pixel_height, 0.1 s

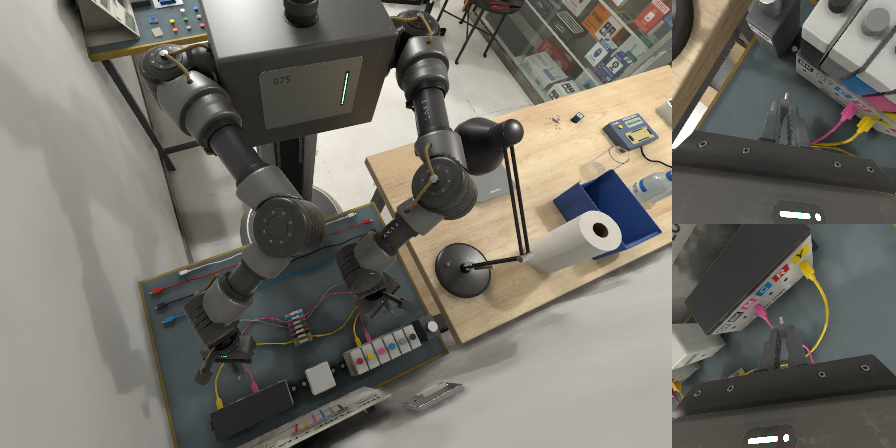R -139 947 0, 16 89 -43, -98 19 3, 11. L 242 946 158, 43 89 -15, -66 20 -72, 11. Base. Camera 1020, 10 92 39, 99 -11 0

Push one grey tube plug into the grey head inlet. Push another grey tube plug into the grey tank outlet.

R256366072501471495489 L383312074503529496489 B500500500
